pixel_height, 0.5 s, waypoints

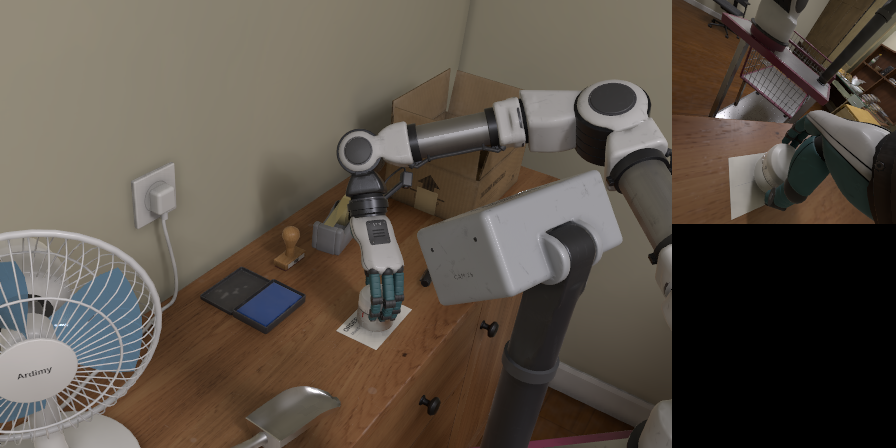R 131 730 923, -1 100 0, 30 0 -95, 71, tips 15 4 124, 21 90 125, 4 90 125, -13 90 122. Camera 781, 4 54 84, 100 -8 0

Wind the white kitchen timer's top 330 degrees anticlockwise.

R378296051500461499499t500500500i500501500m500500500r500500500
